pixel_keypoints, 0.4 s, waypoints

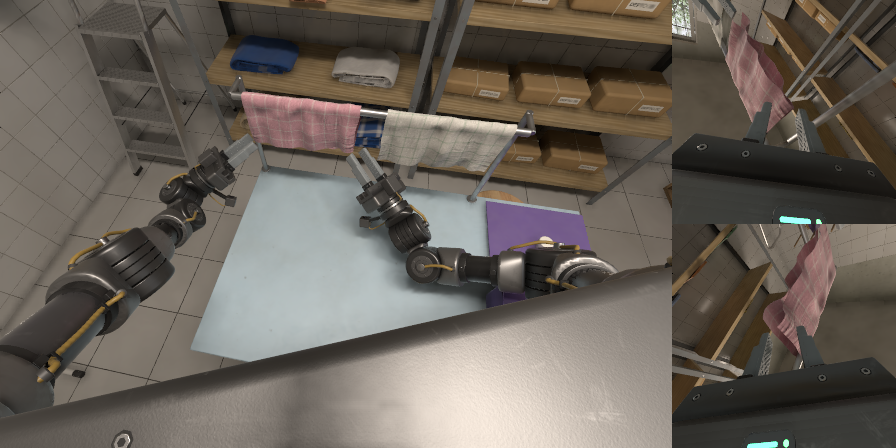R 51 -151 693, -55 -83 1, -66 43 -61, 35. L -207 -192 729, 80 -60 -5, -42 -60 68, 35. Base. Head -12 60. Camera 721, 0 -50 -87

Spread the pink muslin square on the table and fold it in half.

R539450491 L386416487422363488429377487 B500500500 E499500
